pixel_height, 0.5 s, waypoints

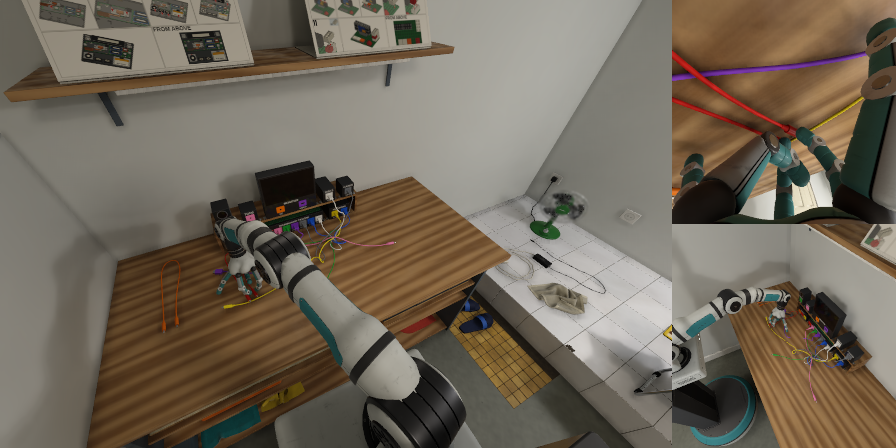R -317 849 563, 18 94 -29, 47 -34 -81, 35, tips 0 28 100, 110 -36 130, 14 19 146, -14 20 147, -111 -36 130. Base. Camera 865, 0 68 73, 100 0 0

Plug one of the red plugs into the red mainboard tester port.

R251286012500500500501t500500501i501500499m500500500r500500499l500500500 B500501500
